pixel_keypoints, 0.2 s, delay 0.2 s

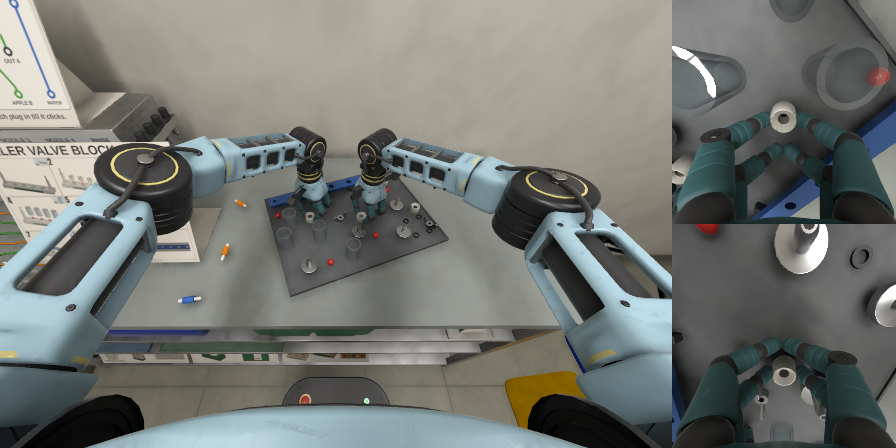R 91 -32 684, 0 61 79, 50 69 -53, 0, tips 19 -10 128, 19 6 127, -19 19 131, -19 -19 131. L -66 -38 689, -1 61 79, -86 -40 31, 22, tips 19 19 131, 19 -20 131, -19 -7 127, -19 7 127. Base. Head 0 52. Camera 552, 0 -61 -79

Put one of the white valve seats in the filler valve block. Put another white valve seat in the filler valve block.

R539403392531454409535461407t500500500i500500500m500487496r500513496 L471396379471449395480455399t500491497i500515495m500501499r500499499 B500500500
